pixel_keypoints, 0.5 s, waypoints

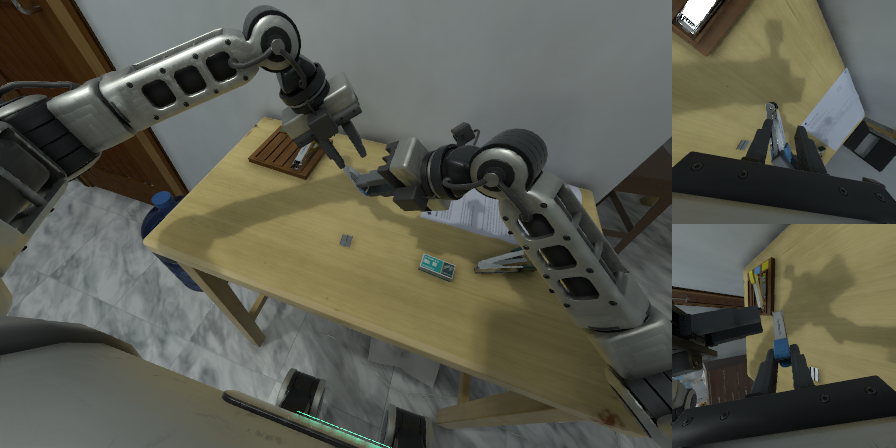R 56 -64 461, -61 0 79, 70 46 54, 18. L 24 -121 483, 49 50 71, 86 -39 -32, 32. Base. Head 18 52. Camera 420, 0 -61 -79

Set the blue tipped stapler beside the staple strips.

R604438612532455556541452560 L478323487535397456511402497
